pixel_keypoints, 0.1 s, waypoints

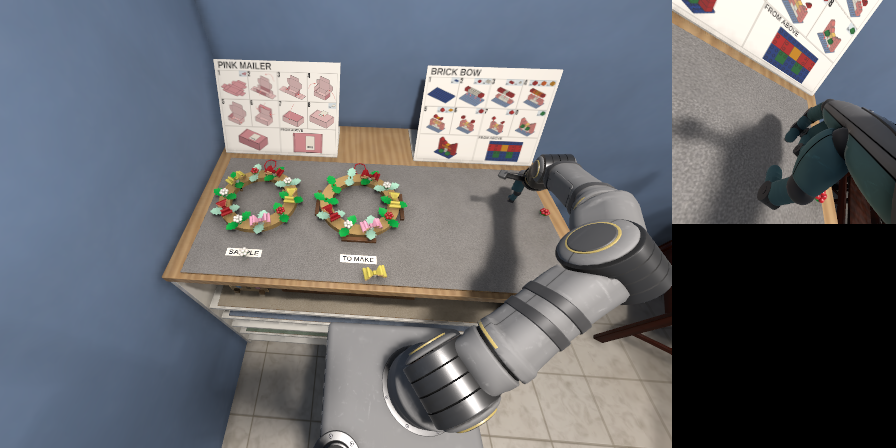R 522 -88 783, -1 58 81, 55 -68 49, 20, tips 13 17 90, 14 61 91, 6 37 62. Base. Camera 1503, 0 -58 -81

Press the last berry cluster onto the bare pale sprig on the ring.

R732416483701467488703457483t500500500i500500500m500500500 B500500500
